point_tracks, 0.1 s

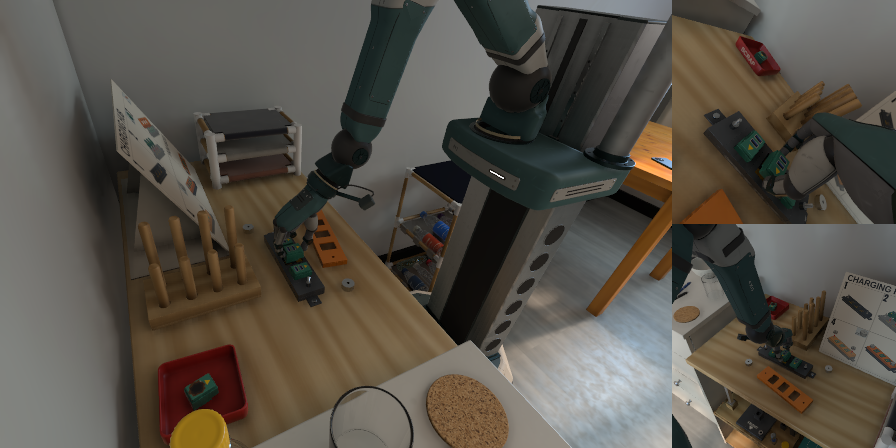R -90 51 726, -16 74 65, -84 25 -49, 22, tips 16 20 125, 15 69 126, 7 45 65. Camera 1298, 8 -81 -58
0: (296.1, 202.5, 0.648)
1: (300.1, 245.1, 0.736)
2: (281.8, 251.0, 0.716)
3: (0.016, 0.020, 0.125)
4: (0.015, 0.069, 0.126)
5: (0.007, 0.045, 0.065)

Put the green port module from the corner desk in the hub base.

0: (296.6, 204.0, 0.650)
1: (296.7, 247.0, 0.735)
2: (285.2, 250.7, 0.722)
3: (0.017, 0.027, 0.124)
4: (0.016, 0.062, 0.124)
5: (0.007, 0.044, 0.065)
